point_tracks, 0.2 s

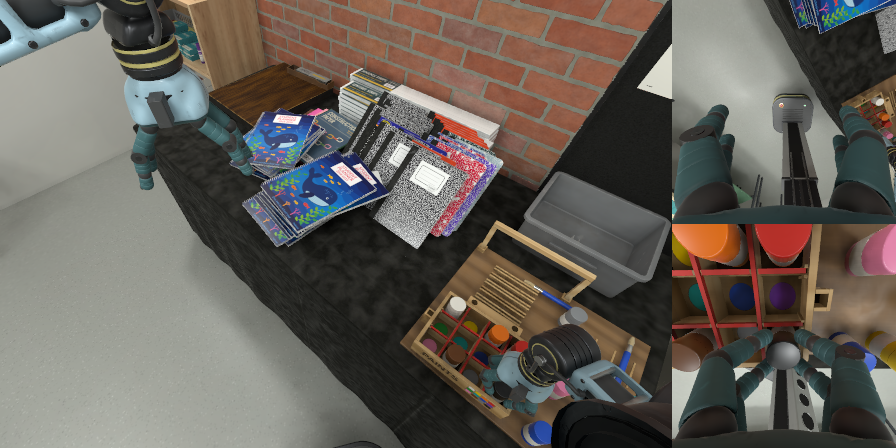R 338 332 643, 0 65 76, 75 50 -43, 21, tips 19 -19 130, 19 18 131, -19 18 131, -19 -19 131. L -192 -82 443, 0 63 77, 98 -17 14, 112, tips 19 66 131, 19 -66 131, -19 -66 131, -19 66 131. Base. Camera 779, 0 -63 -78
0: (530.5, 370.3, 0.552)
1: (493.0, 380.4, 0.652)
2: (512.8, 395.2, 0.635)
3: (0.019, -0.019, 0.130)
4: (0.019, 0.018, 0.131)
5: (-0.019, 0.018, 0.131)
6: (-0.019, -0.019, 0.131)
10: (160.0, 79.3, 0.350)
11: (244.9, 157.6, 0.452)
12: (146.6, 171.0, 0.434)
13: (0.019, 0.066, 0.131)
14: (0.019, -0.066, 0.131)
15: (-0.019, -0.066, 0.131)
16: (-0.019, 0.066, 0.131)
base: (0.000, 0.000, 0.000)

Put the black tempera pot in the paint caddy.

0: (530.5, 370.2, 0.552)
1: (490.0, 378.1, 0.655)
2: (516.1, 397.5, 0.632)
3: (0.019, -0.025, 0.131)
4: (0.019, 0.025, 0.131)
5: (-0.019, 0.024, 0.131)
6: (-0.019, -0.024, 0.131)
10: (160.1, 79.2, 0.350)
11: (245.0, 157.4, 0.452)
12: (146.7, 170.9, 0.434)
base: (0.000, 0.000, 0.001)
